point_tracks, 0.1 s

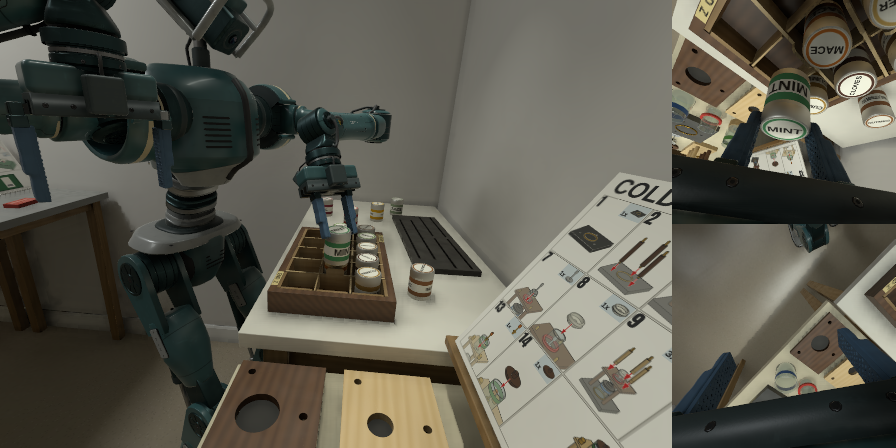R -264 -48 365, -6 95 32, 65 -21 73, 110. L 5 11 587, 21 97 -14, 87 -12 48, 48. Base. Camera 347, 5 -95 -32
0: (90.0, 68.9, 0.327)
1: (34.2, 189.1, 0.318)
2: (167.5, 176.7, 0.413)
10: (324.8, 168.8, 0.604)
11: (353.0, 226.8, 0.603)
12: (321.8, 231.4, 0.570)
base: (0.000, 0.000, 0.000)

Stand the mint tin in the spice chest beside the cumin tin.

0: (90.3, 68.9, 0.327)
1: (34.7, 189.0, 0.318)
2: (167.7, 176.6, 0.413)
10: (322.1, 174.8, 0.596)
11: (349.4, 233.6, 0.595)
12: (321.9, 238.2, 0.564)
